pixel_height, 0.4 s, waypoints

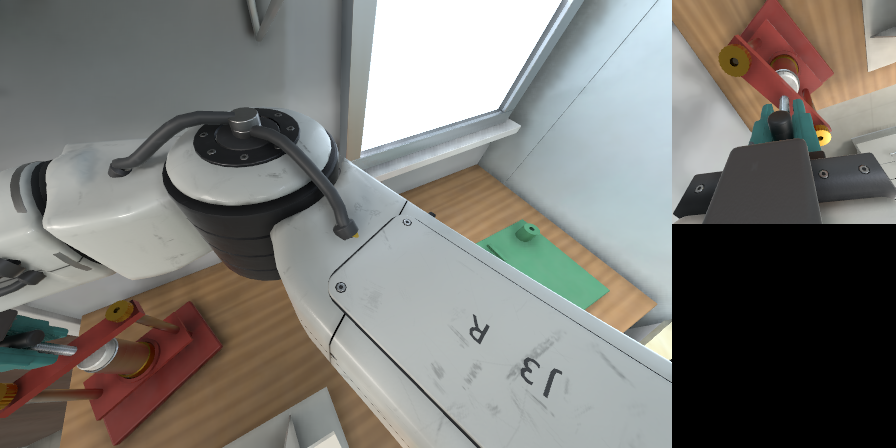R -384 332 40, 0 100 0, 24 0 -97, 21. Base. Head -6 54. Camera 582, 0 81 58, 100 0 0

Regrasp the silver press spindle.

R042346249500592501479 B500500500
